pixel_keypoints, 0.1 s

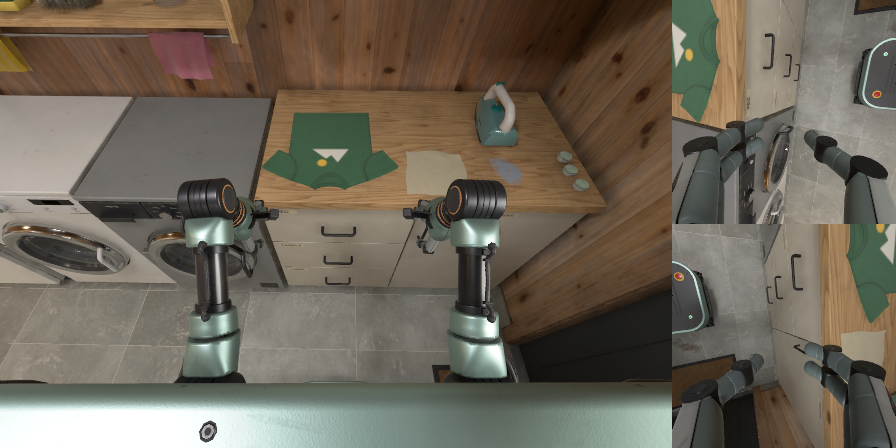R 205 13 701, -9 22 97, 6 -97 22, 44, tips 0 -31 146, 12 30 146, -12 30 147. L -184 13 703, 11 22 97, 2 97 -23, 44, tips 0 31 145, 12 -30 146, -12 -30 147. Base. Head 0 57. Camera 1620, 0 -55 -84

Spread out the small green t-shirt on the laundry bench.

R605488505583525504583487504t500500500i500500500m500500500 L403487505423523505424489503t500500500i500499500m500500500 B539504499 E500499
